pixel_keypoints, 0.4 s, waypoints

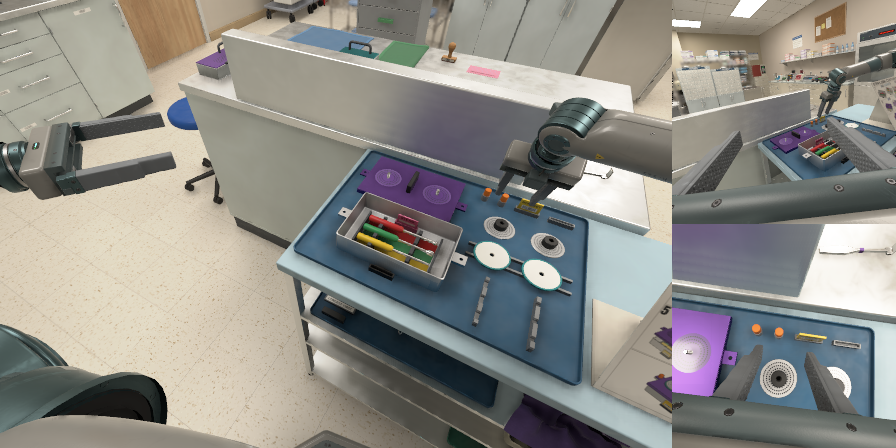R 423 -69 733, 20 32 93, 87 37 -32, 63. L -284 -137 507, 89 -30 35, 46 64 -61, 128. Base. Camera 599, 0 -65 -76

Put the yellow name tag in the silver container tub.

R722425530681451526718468526 L237397500330408500320343500 B500500500
